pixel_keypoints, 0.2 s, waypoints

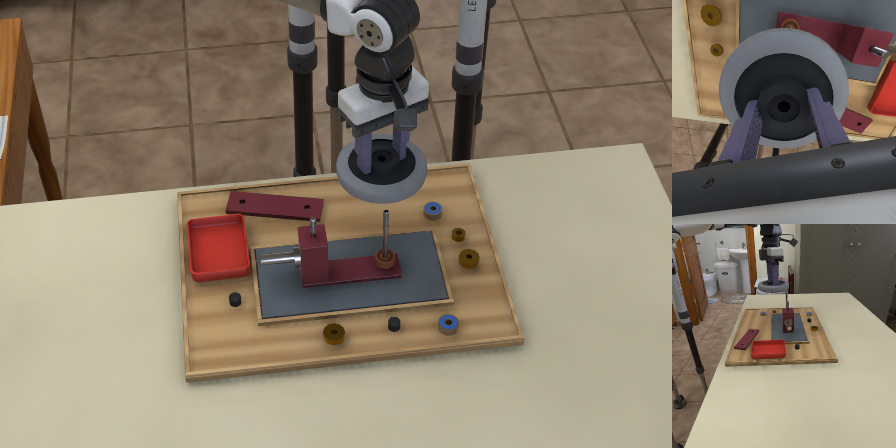R 62 -92 1510, 1 69 72, -87 37 -34, 44. Base. Camera 1227, -1 -69 -73

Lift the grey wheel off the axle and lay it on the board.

R539276544554366540521385543 B500500500
